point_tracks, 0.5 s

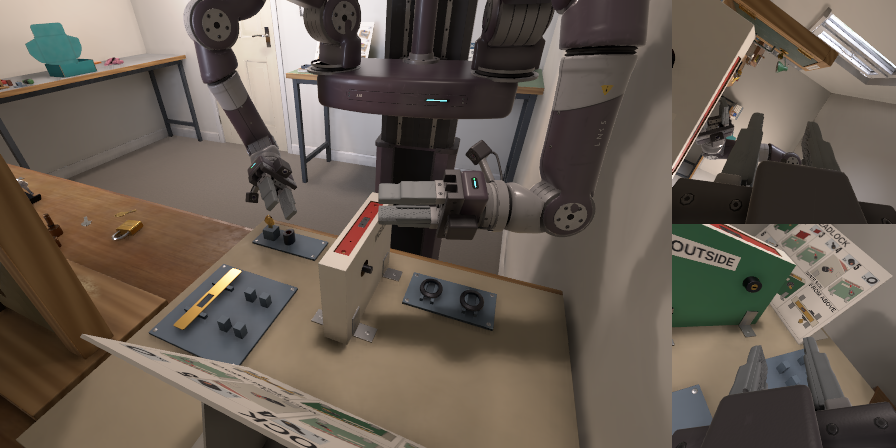R -110 -34 681, 31 68 -67, -65 -37 -67, 38. L 72 -27 479, -99 -2 13, -10 -55 -83, 40. Base. Camera 491, -3 -83 -56
0: (269.3, 171.6, 0.761)
1: (290.6, 211.8, 0.700)
2: (268.7, 200.2, 0.661)
10: (475.0, 205.1, 0.463)
11: (386.5, 190.6, 0.454)
12: (385.5, 215.9, 0.504)
base: (0.000, 0.000, 0.000)

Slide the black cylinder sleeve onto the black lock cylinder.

0: (292.3, 168.2, 0.806)
1: (298.8, 210.8, 0.742)
2: (272.2, 205.9, 0.732)
10: (475.0, 205.2, 0.463)
11: (386.6, 190.8, 0.454)
12: (385.5, 216.1, 0.504)
